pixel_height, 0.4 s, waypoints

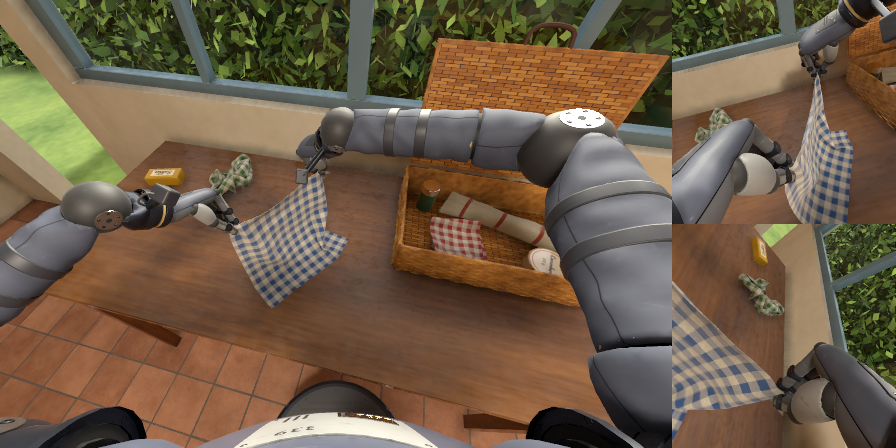R -41 435 512, 21 94 28, -77 -2 63, 0, tips 14 42 124, 21 50 126, 4 49 126, -12 47 122, -28 49 109. L -220 436 331, 44 90 -5, -15 1 -99, 0, tips 15 -42 125, 21 -52 126, 3 -48 126, -13 -47 122, -28 -49 109. Base. Head 0 52. Camera 665, 0 79 62, 100 0 0

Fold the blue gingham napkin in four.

R314172211501500502500t503519493i499489496m500494497r500500500l500500500 L230226211501500502500t502478492i498514495m501505498r500500500l500499500 B500500500
